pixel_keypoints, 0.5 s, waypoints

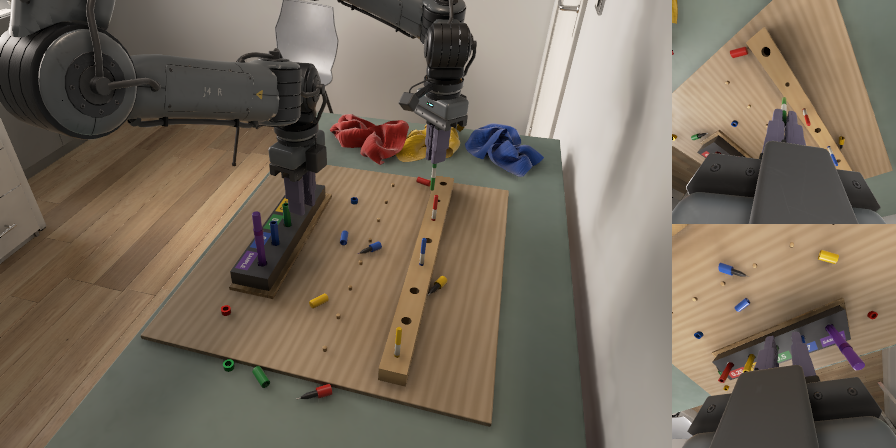R -59 -38 894, 2 80 59, -51 52 -68, 22. L 193 -134 998, 2 81 58, 48 51 -72, 7. Base. Camera 1426, -1 -81 -59

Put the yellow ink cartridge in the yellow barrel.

R517442342529539347503550362 L528294443530391449524385444
